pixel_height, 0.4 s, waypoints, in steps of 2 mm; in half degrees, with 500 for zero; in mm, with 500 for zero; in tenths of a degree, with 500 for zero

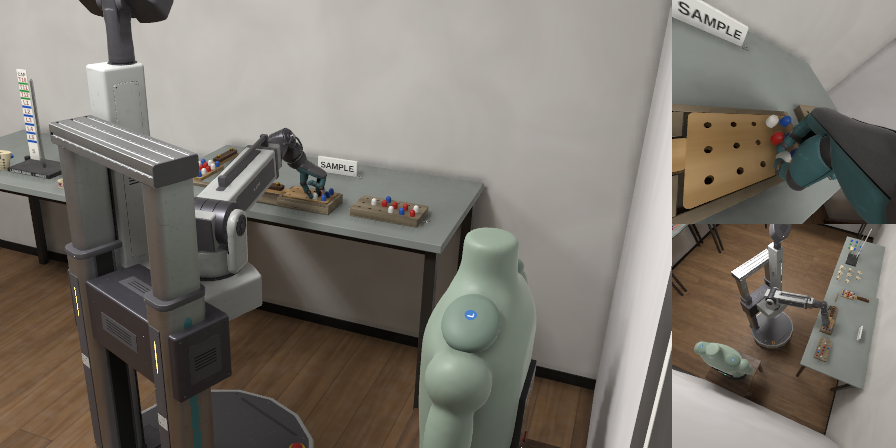R -60 841 2176, 0 100 1, 93 0 38, 0, tips 13 40 120, 19 61 122, 7 33 70, -8 29 64, -16 31 57. Base. Camera 1673, 1 40 92, 100 -2 0

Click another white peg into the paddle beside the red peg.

R313192420499500500501t502496501i497503500m500500501l501500501 B500500500
